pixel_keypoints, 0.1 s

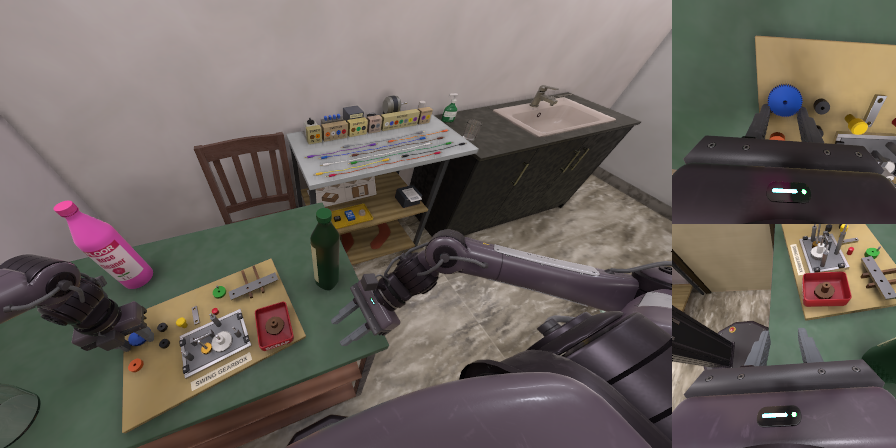R 13 234 571, -71 66 27, -39 -68 62, 40. L -474 279 618, 0 68 74, 90 -33 30, 40. Base. Camera 670, 0 -68 -73

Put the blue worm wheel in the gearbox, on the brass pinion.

R546609500 L270639480315663482290678485 B500500500
